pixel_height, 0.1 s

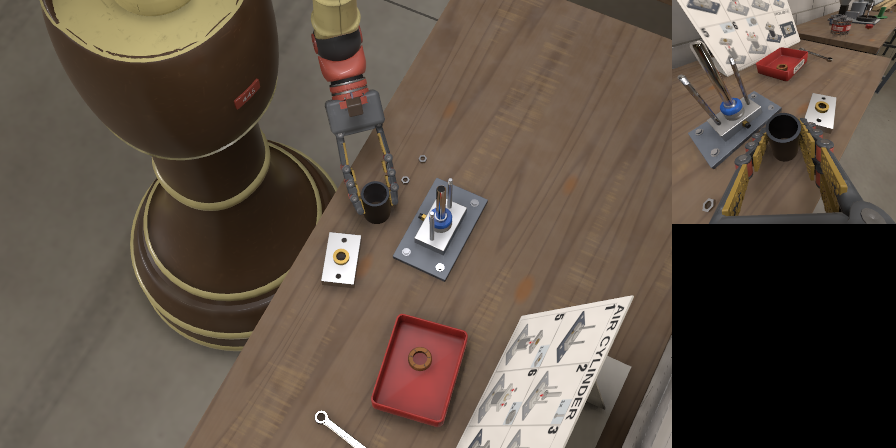R -65 1718 872, 19 59 -79, -97 0 -23, 47. Camera 1767, -7 90 43, 100 8 0

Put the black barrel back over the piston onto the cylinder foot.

R374195053500500500494
